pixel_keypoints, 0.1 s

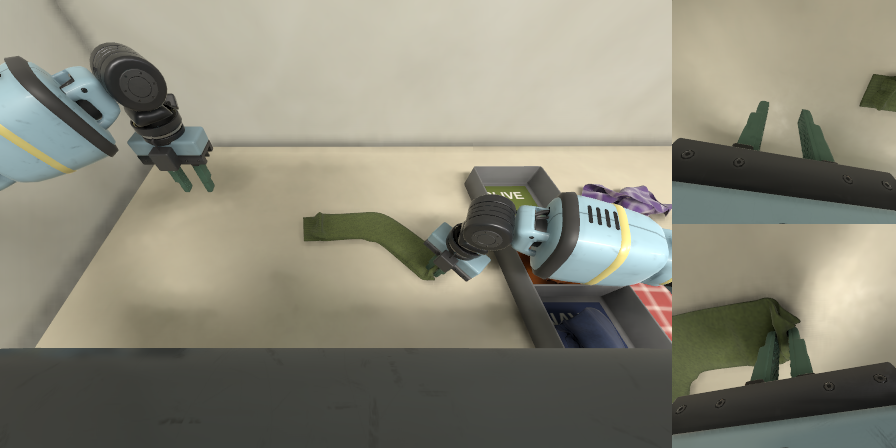R 235 105 582, -9 52 85, 66 67 -34, 13. L -287 -81 509, 0 58 81, 100 0 1, 36. Base. Head 0 54. Camera 1347, 0 -59 -81

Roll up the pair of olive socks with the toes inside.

R621530506592558503600569507 L330365501 B500500500
